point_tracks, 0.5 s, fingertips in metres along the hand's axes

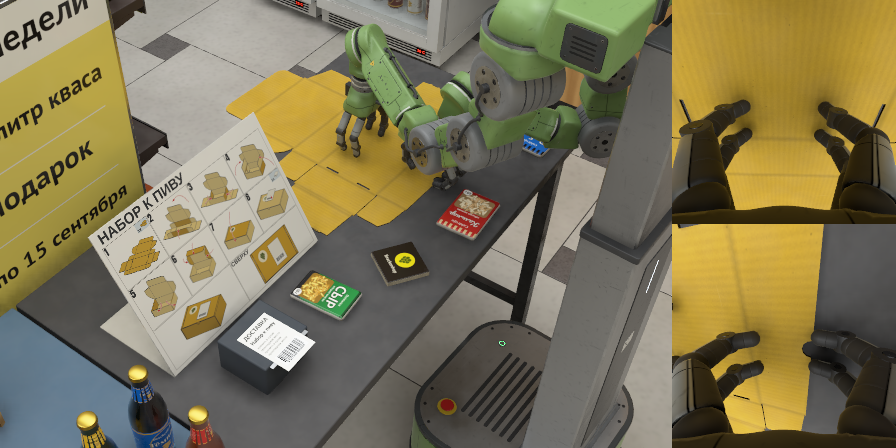R 201 -113 1962, -21 57 79, 75 61 -24, 50, tips 18 -31 131, 18 35 131, -18 35 131, -18 -31 130. L 61 -197 2032, -1 70 71, -63 55 -55, 75, tips 19 45 147, 18 -46 147, -18 -47 146, -18 46 146. Base. Camera 1298, 0 -71 -70
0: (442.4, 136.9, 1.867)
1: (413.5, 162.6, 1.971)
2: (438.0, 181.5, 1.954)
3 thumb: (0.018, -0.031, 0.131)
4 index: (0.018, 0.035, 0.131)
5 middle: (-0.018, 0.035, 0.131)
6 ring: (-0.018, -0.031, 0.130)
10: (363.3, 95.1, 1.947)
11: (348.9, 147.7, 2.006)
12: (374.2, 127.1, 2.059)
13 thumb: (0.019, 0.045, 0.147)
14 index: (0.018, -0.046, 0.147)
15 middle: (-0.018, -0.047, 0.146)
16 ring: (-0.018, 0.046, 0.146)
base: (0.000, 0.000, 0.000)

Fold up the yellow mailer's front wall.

0: (453.8, 142.0, 1.853)
1: (417.2, 157.3, 1.953)
2: (433.7, 175.9, 1.952)
4 index: (0.018, 0.027, 0.131)
5 middle: (-0.018, 0.027, 0.130)
6 ring: (-0.018, -0.032, 0.131)
10: (363.7, 100.7, 1.956)
11: (349.2, 153.6, 2.013)
12: (374.9, 132.7, 2.068)
13 thumb: (0.019, 0.046, 0.147)
14 index: (0.018, -0.047, 0.148)
15 middle: (-0.018, -0.046, 0.147)
16 ring: (-0.018, 0.044, 0.148)
